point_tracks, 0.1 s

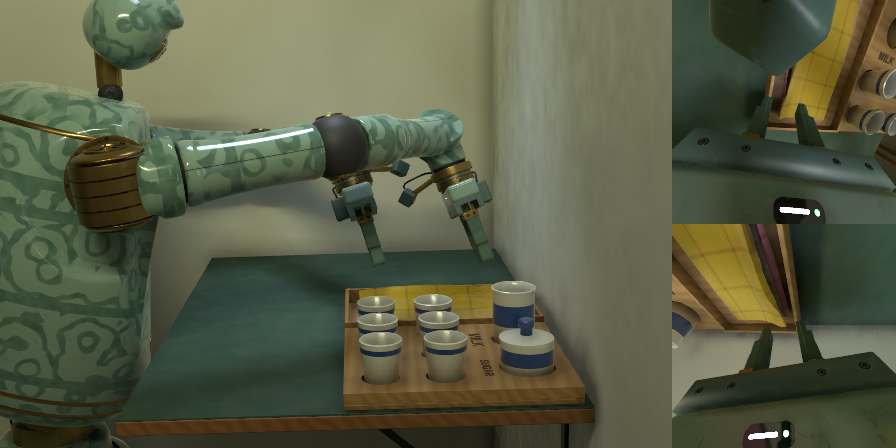R 242 49 1562, 36 93 -7, 2 6 100, 34. L 68 56 1563, 30 95 -7, -4 -6 -100, 34. Base. Camera 467, -4 -98 -21
0: (455.9, 184.9, 1.570)
1: (485.1, 252.3, 1.535)
2: (480.6, 253.4, 1.589)
10: (354.5, 187.7, 1.572)
11: (376.7, 256.6, 1.536)
12: (376.4, 257.5, 1.590)
base: (0.000, 0.000, 0.000)

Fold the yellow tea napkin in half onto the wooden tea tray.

0: (456.0, 178.9, 1.564)
1: (485.3, 246.9, 1.530)
2: (480.2, 247.1, 1.591)
10: (354.8, 181.4, 1.566)
11: (376.9, 251.2, 1.530)
12: (376.5, 251.1, 1.593)
base: (0.000, 0.000, -0.001)
